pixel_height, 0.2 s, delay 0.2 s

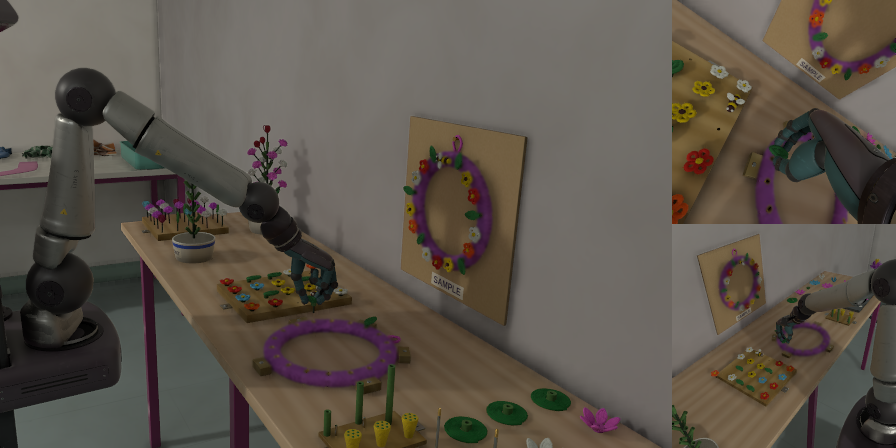R -32 485 1200, 0 100 0, 95 0 32, 13, tips 14 32 124, 24 60 126, 6 59 125, -11 42 56, -22 42 51. Base. Camera 557, 1 26 96, 100 -3 0

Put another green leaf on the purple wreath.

R312302059500520500488t502516495i498491497m501494497r500500500l501499500 B500500500
